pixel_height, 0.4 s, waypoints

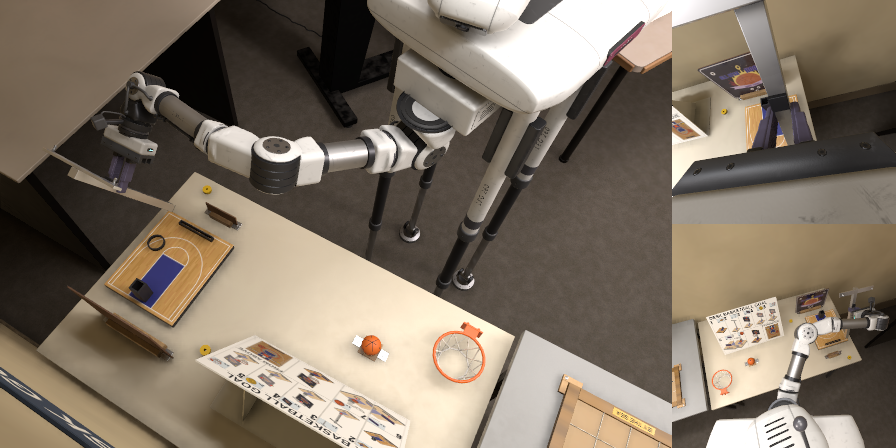R -470 943 648, -36 65 -67, -86 4 50, 20. Base. Camera 1220, 2 86 51, 100 -2 0

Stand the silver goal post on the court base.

R103197314445503514480 B500500500
